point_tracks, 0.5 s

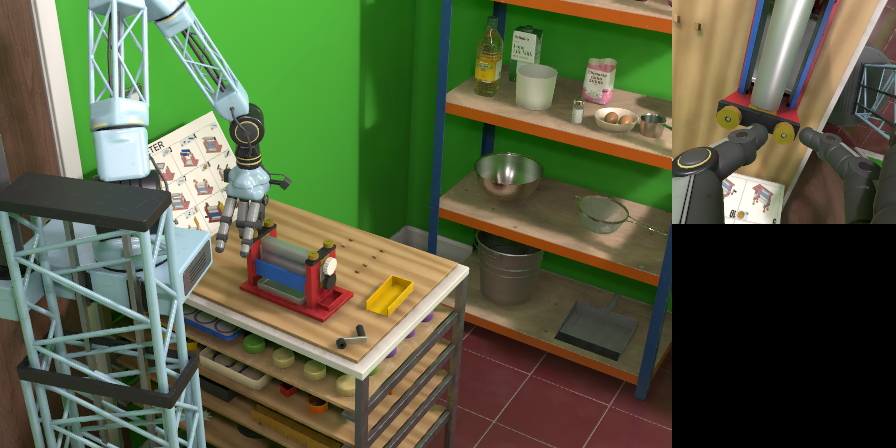R -204 10 2261, 0 86 51, -31 49 -82, 34, tips 0 -30 176, 30 121 160, 0 27 178, -30 124 157. Base. Camera 1347, 0 -86 -51
0: (249.1, 184.1, 2.200)
1: (255.8, 221.9, 2.283)
2: (247.2, 232.8, 2.239)
3: (0.000, -0.030, 0.176)
4: (0.030, 0.121, 0.160)
5: (0.000, 0.027, 0.178)
6: (-0.030, 0.124, 0.157)
base: (0.000, 0.000, 0.000)

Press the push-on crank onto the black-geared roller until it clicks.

0: (270.2, 175.2, 2.135)
1: (270.2, 213.6, 2.227)
2: (273.8, 229.7, 2.152)
3: (0.000, -0.047, 0.176)
4: (0.030, 0.125, 0.157)
5: (0.000, 0.045, 0.178)
